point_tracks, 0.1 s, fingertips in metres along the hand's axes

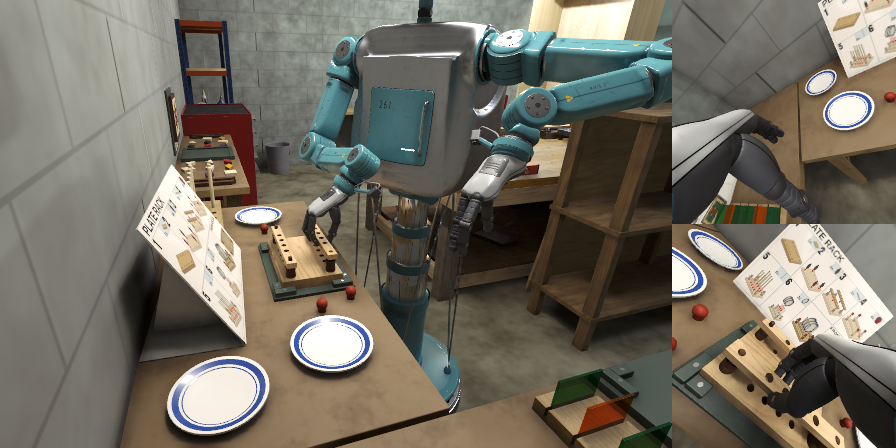R -35 40 999, -4 91 41, -95 10 -31, 19, tips 15 30 124, 24 64 125, 6 63 125. L 236 19 661, -1 92 39, 69 -28 67, 96, tips 15 12 123, 21 -106 124, 4 -106 125. Base. Camera 516, 1 -92 -39
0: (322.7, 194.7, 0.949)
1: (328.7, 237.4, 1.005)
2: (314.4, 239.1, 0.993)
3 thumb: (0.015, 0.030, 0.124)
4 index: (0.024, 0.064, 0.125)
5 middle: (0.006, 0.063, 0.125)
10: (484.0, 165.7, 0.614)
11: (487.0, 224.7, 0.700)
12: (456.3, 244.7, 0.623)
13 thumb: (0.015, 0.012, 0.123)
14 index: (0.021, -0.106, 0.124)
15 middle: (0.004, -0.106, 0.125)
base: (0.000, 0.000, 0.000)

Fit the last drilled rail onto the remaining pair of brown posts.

0: (322.7, 197.1, 0.952)
1: (326.0, 239.9, 1.005)
2: (317.2, 240.9, 0.998)
3 thumb: (0.016, 0.047, 0.119)
4 index: (0.023, 0.057, 0.123)
5 middle: (0.006, 0.053, 0.121)
